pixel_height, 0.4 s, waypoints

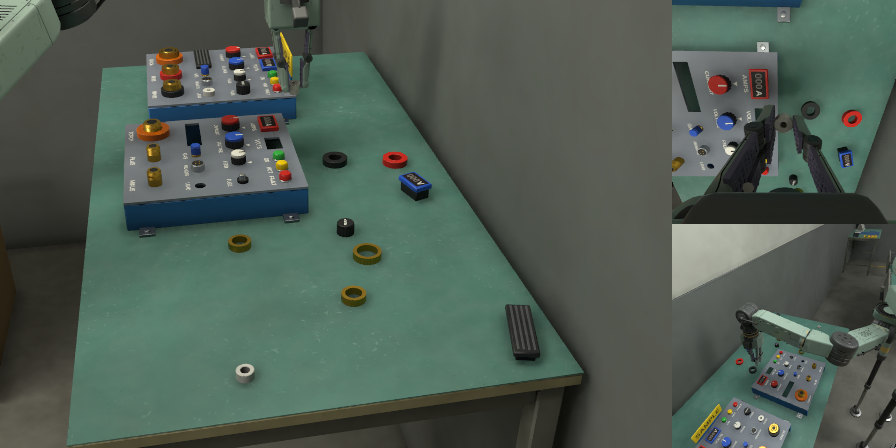R -66 513 1310, 1 100 1, 98 -1 21, 21. Base. Camera 664, 0 52 85, 100 -1 0

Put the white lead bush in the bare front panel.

R239090172499500501497 B500500500
